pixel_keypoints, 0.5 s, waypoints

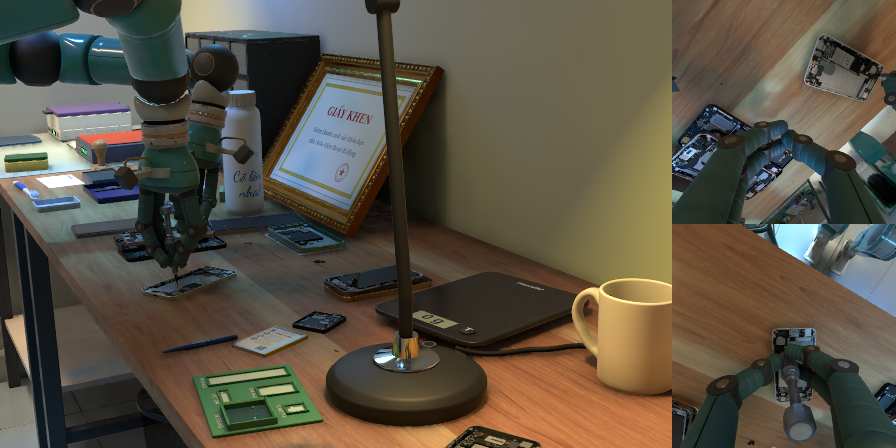R -213 40 1224, 3 97 25, -83 -11 54, 4, tips 0 -10 145, 12 9 146, -12 13 146. L -223 -1 1384, -18 98 1, -34 -5 -94, 0, tips 0 6 145, 12 -4 146, -12 -3 146. Base. Camera 391, -2 -97 -25

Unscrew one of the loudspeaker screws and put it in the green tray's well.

R332416501345551501334547500t500514493i500495498m500483492 L365381500t500498499i500502499m500502500 B500500500
